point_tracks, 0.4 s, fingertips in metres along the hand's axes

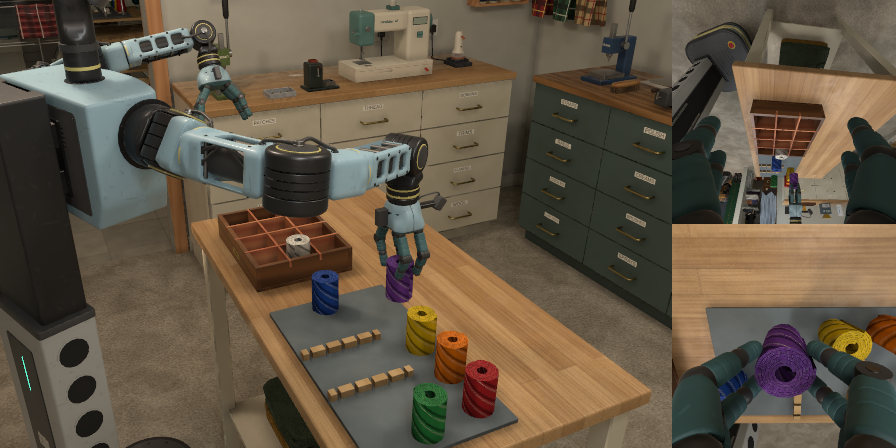R 122 76 1239, 1 90 43, 43 39 -82, 39, tips 19 -27 131, 19 28 131, -19 27 131, -19 -27 131. L -298 -281 1726, 25 97 1, 86 -22 45, 112, tips 19 66 131, 19 -66 131, -19 -66 131, -19 66 131. Base. Camera 748, 0 -90 -44
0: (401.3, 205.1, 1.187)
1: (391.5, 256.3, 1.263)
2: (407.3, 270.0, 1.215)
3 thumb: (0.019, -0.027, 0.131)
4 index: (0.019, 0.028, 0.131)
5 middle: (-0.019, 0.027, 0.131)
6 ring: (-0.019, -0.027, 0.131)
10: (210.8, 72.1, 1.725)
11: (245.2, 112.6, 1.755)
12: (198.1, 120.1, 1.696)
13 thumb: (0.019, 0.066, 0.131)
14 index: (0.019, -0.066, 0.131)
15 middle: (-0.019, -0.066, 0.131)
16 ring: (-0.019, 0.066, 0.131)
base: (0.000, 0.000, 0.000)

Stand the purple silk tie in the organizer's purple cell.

0: (401.6, 201.7, 1.184)
1: (393.4, 254.8, 1.255)
2: (405.3, 265.1, 1.218)
3 thumb: (0.019, -0.017, 0.129)
4 index: (0.019, 0.012, 0.127)
5 middle: (-0.019, 0.012, 0.127)
6 ring: (-0.019, -0.011, 0.127)
10: (210.8, 72.1, 1.725)
11: (245.3, 112.6, 1.756)
12: (198.2, 120.1, 1.696)
